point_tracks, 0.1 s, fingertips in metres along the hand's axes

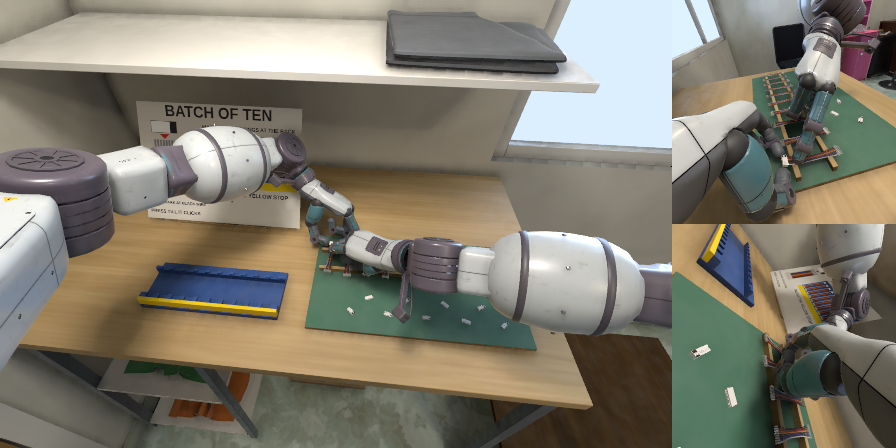R 65 89 770, 2 30 95, -82 -54 19, 0, tips 44 96 117, 40 136 149, 7 49 80. L -6 54 813, 2 94 35, -100 -1 8, 7, tips 24 -38 133, 26 -77 135, 9 -54 84. Base. Head 0 46. Camera 631, 0 -70 -71
0: (366.0, 248.9, 0.655)
1: (366.1, 262.7, 0.768)
2: (359.1, 258.0, 0.772)
3 thumb: (0.044, 0.096, 0.117)
4 index: (0.040, 0.136, 0.149)
5 middle: (0.007, 0.049, 0.080)
10: (331.6, 198.5, 0.770)
11: (327.2, 244.5, 0.814)
12: (337.8, 244.7, 0.812)
13 thumb: (0.024, -0.038, 0.133)
14 index: (0.026, -0.077, 0.135)
15 middle: (0.009, -0.054, 0.084)
base: (0.000, 0.000, 0.000)
head: (-0.001, 0.798)

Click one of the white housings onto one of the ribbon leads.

0: (363.7, 251.3, 0.668)
1: (367.4, 266.1, 0.778)
2: (360.3, 261.6, 0.783)
4 index: (0.042, 0.116, 0.155)
10: (331.6, 198.6, 0.773)
11: (326.8, 244.5, 0.816)
12: (338.3, 244.7, 0.814)
13 thumb: (0.024, -0.037, 0.133)
14 index: (0.026, -0.079, 0.135)
15 middle: (0.009, -0.054, 0.086)
